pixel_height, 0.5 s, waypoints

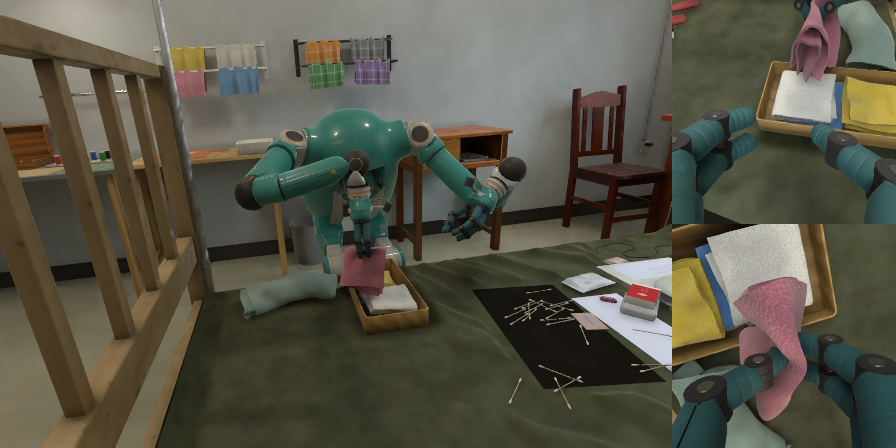R 51 401 940, 4 99 -12, -7 -11 -99, 2, tips 0 -5 144, 12 14 146, -12 15 146. L 292 366 960, -75 61 -27, -28 8 96, 42, tips 0 30 146, 12 -29 147, -12 -29 147. Base. Camera 597, -2 32 95, 100 6 0

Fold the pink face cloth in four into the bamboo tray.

R378243198501475505498t500509496i500493498m500493497 L452230232500500500499t500500500i500500500m500500500 B500500500
